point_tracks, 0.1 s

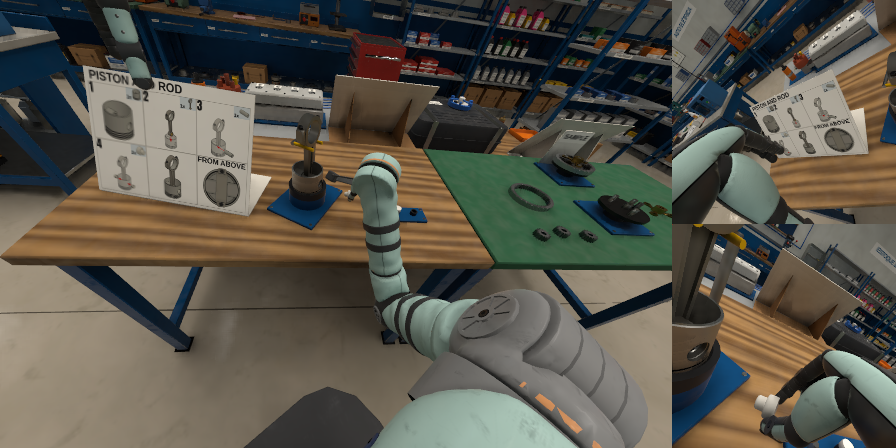R 45 -81 607, -31 46 84, 37 -75 55, 8, tips 12 25 105, 13 54 106, 6 36 57. L -184 -149 202, -11 68 72, 59 63 -50, 81, tips 13 10 103, 18 -89 104, 3 -90 105. Base. Camera 463, 11 -68 -72
0: (371.0, 163.0, 0.507)
1: (349.7, 196.7, 0.599)
2: (353.1, 189.6, 0.615)
3: (0.012, 0.025, 0.105)
4: (0.013, 0.054, 0.106)
5: (0.006, 0.036, 0.057)
10: (4.3, -224.5, 0.116)
11: (139.5, 74.4, 0.177)
12: (124.0, 45.1, 0.227)
13: (0.013, 0.010, 0.103)
14: (0.018, -0.089, 0.104)
15: (0.003, -0.090, 0.105)
base: (0.000, 0.000, 0.000)

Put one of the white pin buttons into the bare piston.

0: (367.0, 164.1, 0.510)
1: (341.6, 192.8, 0.603)
2: (344.5, 188.1, 0.614)
3: (0.013, 0.031, 0.104)
4: (0.014, 0.048, 0.104)
10: (4.7, -224.2, 0.116)
11: (139.7, 74.5, 0.177)
12: (124.3, 45.1, 0.228)
